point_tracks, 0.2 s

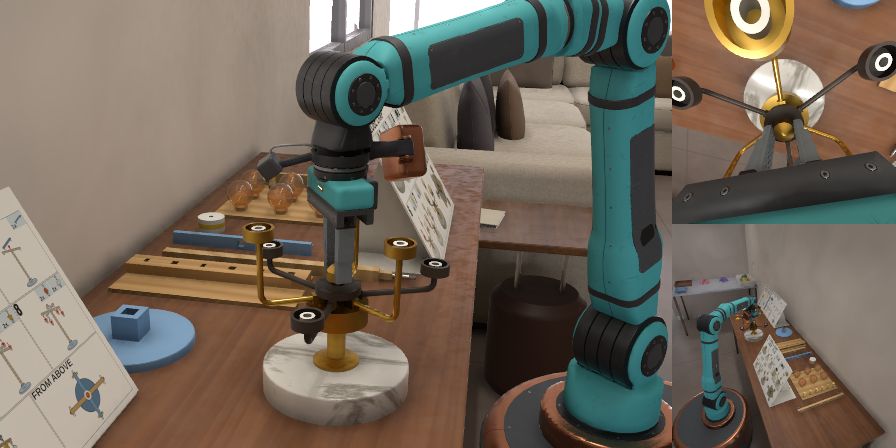R 2 55 986, -2 95 32, -34 -31 89, 27. Base. Camera 537, 2 -95 -32
0: (338.6, 174.4, 0.948)
1: (343.5, 274.1, 0.965)
2: (330.5, 260.6, 1.008)
base: (0.000, 0.000, 0.000)

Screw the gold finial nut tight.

0: (338.4, 174.6, 0.948)
1: (341.0, 271.9, 0.973)
2: (332.6, 263.2, 1.000)
